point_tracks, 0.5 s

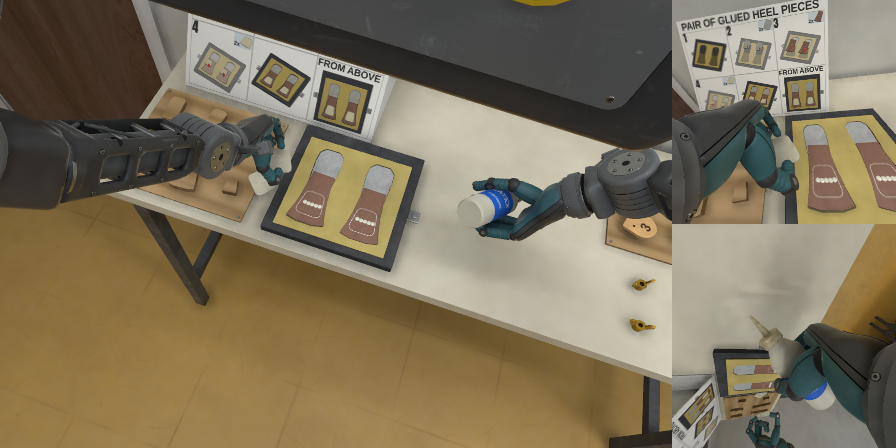R 230 -47 784, -83 -38 41, -10 83 55, 12, tips 15 33 122, 21 59 124, 4 60 123, -13 63 121. L -95 -109 849, 37 46 81, -3 88 -48, 27, tips 17 -18 107, 16 -75 108, 6 -44 66, -10 -41 58. Base. Camera 793, 5 -46 -88
0: (551.2, 221.7, 0.734)
1: (479.0, 185.6, 0.775)
2: (473.8, 202.3, 0.792)
3: (0.015, 0.033, 0.122)
4: (0.021, 0.059, 0.124)
5: (0.004, 0.060, 0.123)
6: (-0.013, 0.063, 0.121)
10: (245.8, 117.8, 0.752)
11: (279.8, 172.0, 0.837)
12: (282.1, 150.3, 0.860)
13: (0.017, -0.018, 0.107)
14: (0.016, -0.075, 0.108)
15: (0.006, -0.044, 0.066)
16: (-0.010, -0.041, 0.058)
base: (0.000, 0.000, 0.000)

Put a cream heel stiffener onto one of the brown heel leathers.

0: (553.2, 221.7, 0.734)
1: (479.8, 188.8, 0.778)
2: (476.6, 199.4, 0.789)
3: (0.017, 0.043, 0.121)
4: (0.020, 0.052, 0.122)
6: (-0.012, 0.061, 0.120)
10: (282.7, 150.9, 0.778)
11: (308.5, 202.6, 0.860)
12: (314.3, 188.6, 0.875)
13: (0.017, -0.022, 0.106)
14: (0.017, -0.071, 0.107)
